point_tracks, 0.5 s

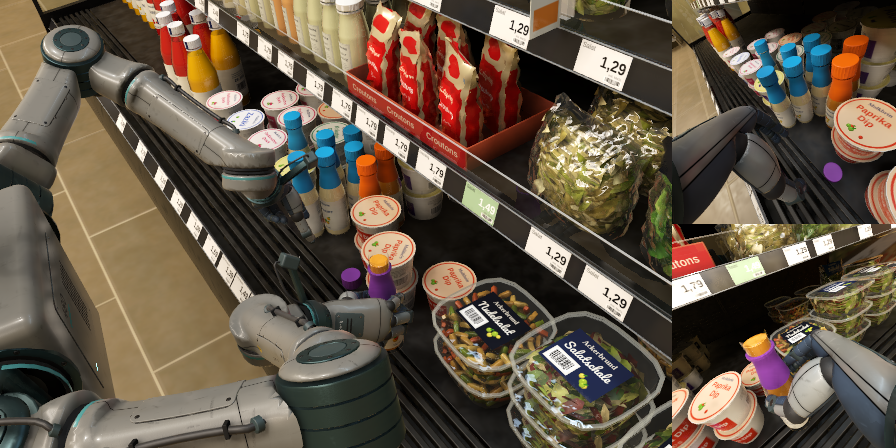R 74 115 991, 36 -11 93, 93 11 -35, 39, tips 15 16 123, 20 69 123, 4 72 124, -12 67 119, -28 61 108. L -56 2 1159, 45 73 52, 25 46 -85, 64, tips 15 -6 122, 24 -86 123, 6 -86 123, -9 -32 78, -18 -32 71. Camera 1151, -14 -76 -64
0: (358.1, 317.3, 0.879)
1: (365.5, 295.5, 1.001)
2: (402.8, 301.3, 0.980)
3: (0.015, 0.016, 0.123)
4: (0.020, 0.069, 0.123)
5: (0.004, 0.072, 0.124)
6: (-0.012, 0.067, 0.119)
7: (-0.028, 0.061, 0.108)
10: (269.5, 172.2, 1.097)
11: (308.5, 235.1, 1.123)
12: (298.7, 213.3, 1.195)
13: (0.015, -0.006, 0.122)
14: (0.024, -0.086, 0.123)
15: (0.006, -0.086, 0.123)
16: (-0.009, -0.032, 0.078)
17: (-0.018, -0.032, 0.071)

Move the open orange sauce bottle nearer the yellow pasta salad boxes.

0: (340.6, 346.6, 0.889)
1: (352.8, 322.2, 1.009)
2: (380.4, 326.4, 0.994)
3: (0.019, 0.059, 0.106)
4: (0.021, 0.045, 0.117)
5: (0.004, 0.054, 0.118)
6: (-0.012, 0.065, 0.118)
10: (311.6, 210.9, 1.101)
11: (342.6, 267.0, 1.156)
12: (329.0, 244.6, 1.206)
13: (0.015, -0.011, 0.122)
14: (0.024, -0.082, 0.123)
15: (0.006, -0.082, 0.123)
16: (-0.009, -0.031, 0.078)
17: (-0.017, -0.032, 0.071)
